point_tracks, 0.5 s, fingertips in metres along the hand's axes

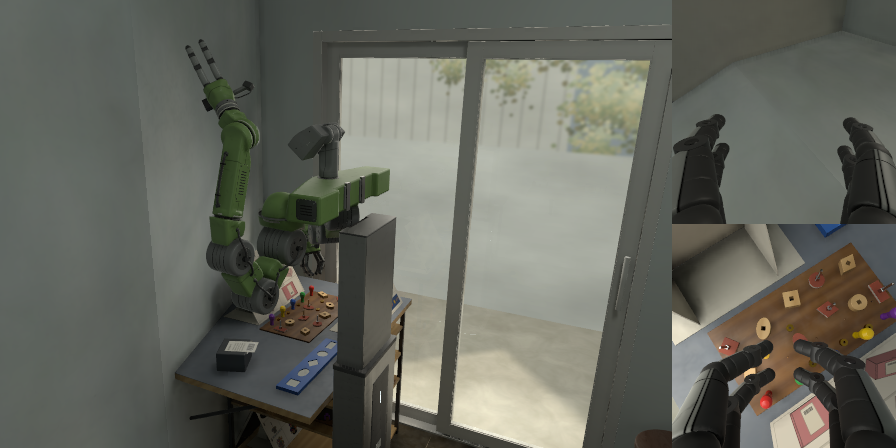R -103 229 2496, 18 98 -6, -85 13 -51, 22, tips 18 -19 147, 18 19 147, -18 19 147, -18 -19 147. L -353 -427 1422, -44 -82 36, 10 36 93, 126, tips 18 74 147, 18 -74 147, -18 -74 147, -18 74 147. Base. Camera 1099, 2 -96 -28
0: (308.7, 246.5, 2.503)
1: (317.1, 270.6, 2.507)
2: (309.4, 272.2, 2.485)
3 thumb: (0.018, -0.019, 0.147)
4 index: (0.018, 0.019, 0.147)
5 middle: (-0.018, 0.019, 0.147)
6 ring: (-0.018, -0.019, 0.147)
10: (220.5, 97.5, 1.379)
11: (213.0, 81.2, 1.490)
12: (195.0, 46.9, 1.354)
13 thumb: (0.018, 0.074, 0.147)
14 index: (0.018, -0.074, 0.147)
15 middle: (-0.018, -0.074, 0.147)
16 ring: (-0.018, 0.074, 0.147)
base: (0.000, 0.000, 0.000)

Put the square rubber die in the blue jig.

0: (321.1, 254.9, 2.523)
1: (331.3, 276.4, 2.556)
2: (327.8, 279.5, 2.518)
3 thumb: (0.018, -0.018, 0.146)
10: (220.5, 97.5, 1.378)
11: (213.0, 81.2, 1.490)
12: (195.0, 46.9, 1.354)
